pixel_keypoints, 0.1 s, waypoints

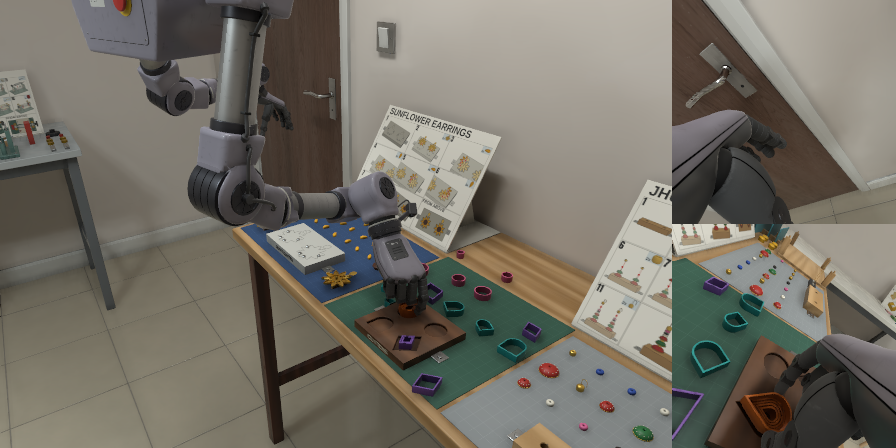R 138 154 988, 4 89 45, 42 39 -82, 22, tips 15 21 124, 23 72 125, 5 43 69, -11 41 62, -27 39 56. L -197 -310 1680, 3 90 44, -67 34 -66, 96, tips 15 12 123, 26 -105 124, 5 -106 125, -16 -106 122, -40 -102 103. Base. Camera 614, -3 -90 -44

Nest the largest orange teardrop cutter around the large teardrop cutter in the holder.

R572537502566612495574623507t501504499i500497499m500500501r500500500l500500500 L437304500 B500500500
